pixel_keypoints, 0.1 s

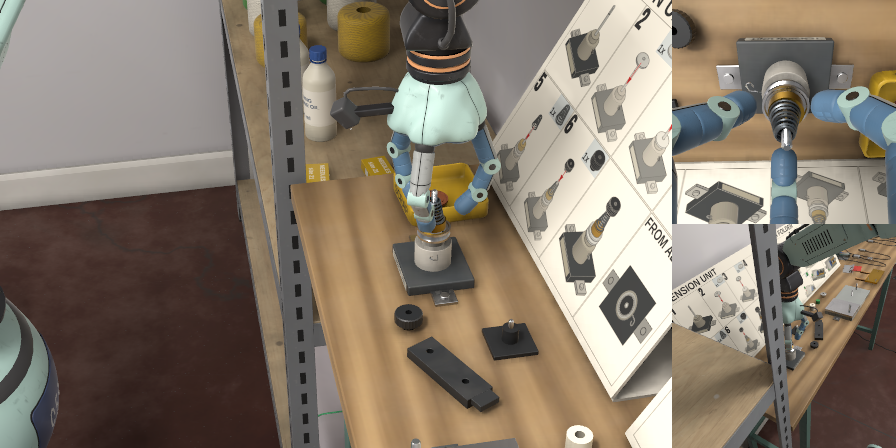R 100 -20 1130, 3 82 56, 36 -54 76, 39, tips 0 -28 146, 24 14 146, -24 14 146. Camera 703, -3 -83 -56

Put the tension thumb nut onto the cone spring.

R600281487588466486606417490t500500500i500500500m500500500
